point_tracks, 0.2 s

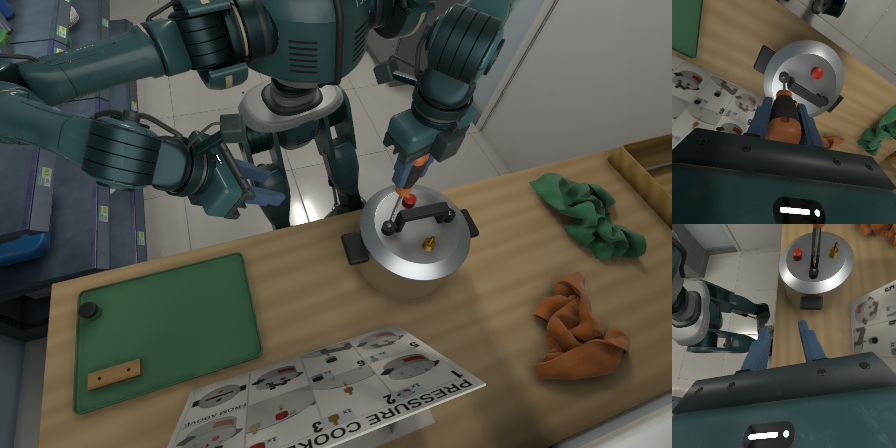R -103 -57 521, 54 7 84, 52 76 -40, 39. L 115 -79 530, -8 51 86, 83 -44 33, 33. Base. Camera 1552, 7 -51 -86
0: (198.3, 170.1, 0.421)
1: (259.0, 172.1, 0.533)
2: (276.1, 199.8, 0.509)
10: (434.5, 111.6, 0.427)
11: (421.9, 165.8, 0.539)
12: (396.0, 179.1, 0.521)
base: (0.000, 0.000, 0.000)

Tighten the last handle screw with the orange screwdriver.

0: (198.3, 169.9, 0.421)
1: (259.1, 171.9, 0.533)
2: (276.2, 199.6, 0.509)
10: (433.1, 111.0, 0.427)
11: (410.9, 167.8, 0.535)
12: (406.0, 176.5, 0.525)
